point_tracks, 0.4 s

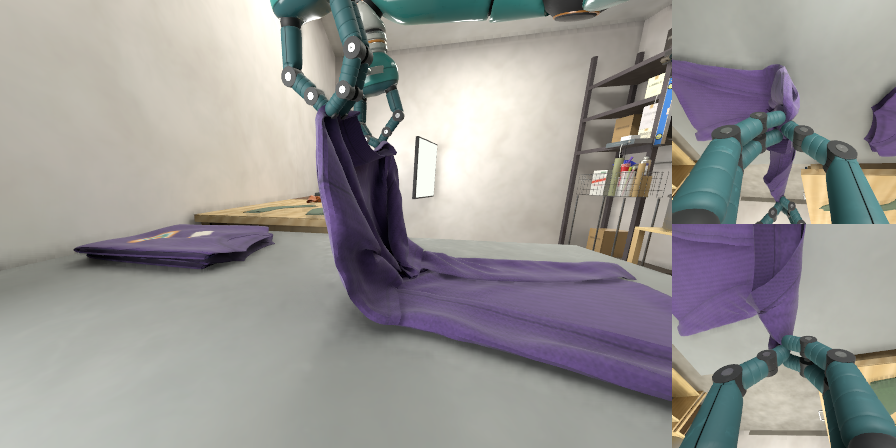R 89 -168 454, 16 95 25, -90 4 43, 0, tips 0 -3 141, 12 6 144, -12 5 144. L -6 -133 252, 18 93 31, -90 2 45, 0, tips 0 6 143, 12 -7 145, -12 -8 145. Base. Head -28 10. Camera 167, 0 -98 -17
0: (372.2, 73.7, 0.424)
1: (384.1, 139.2, 0.449)
2: (374.3, 141.1, 0.458)
3: (0.000, -0.003, 0.141)
4: (0.012, 0.006, 0.144)
5: (-0.012, 0.005, 0.144)
10: (306.7, -32.7, 0.215)
11: (322.0, 107.0, 0.257)
12: (337.7, 102.5, 0.248)
13: (0.000, 0.006, 0.143)
14: (0.012, -0.007, 0.145)
15: (-0.012, -0.008, 0.145)
base: (0.000, 0.000, 0.000)
head: (-0.489, 0.176)

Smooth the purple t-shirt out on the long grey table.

0: (367.3, 78.8, 0.429)
1: (378.8, 143.4, 0.456)
2: (369.3, 145.1, 0.465)
3: (0.000, 0.020, 0.126)
4: (0.012, -0.014, 0.134)
5: (-0.012, -0.014, 0.134)
10: (298.8, -19.0, 0.222)
11: (314.9, 114.8, 0.264)
12: (330.0, 110.7, 0.255)
13: (0.000, -0.003, 0.139)
14: (0.012, 0.001, 0.141)
15: (-0.012, 0.001, 0.141)
head: (-0.487, 0.176)
